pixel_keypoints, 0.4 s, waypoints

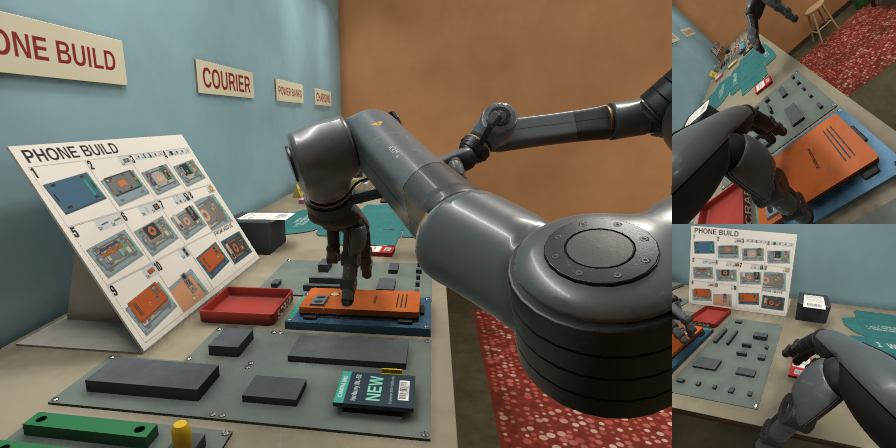R 203 -36 955, -15 94 -30, -94 -4 33, 96, tips 17 -13 122, 29 106 123, 6 107 125, -18 107 121. L 26 83 695, 4 97 23, -19 23 -95, 93, tips 17 8 123, 29 -102 125, 6 -101 125, -13 -40 67. Base. Camera 1083, -3 -98 -21

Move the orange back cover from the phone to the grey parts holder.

R605392500t500500500i500500500m500500500r500500500 L516486506512629505524585505t500501500i500500500m500500500r500500500 B500500500
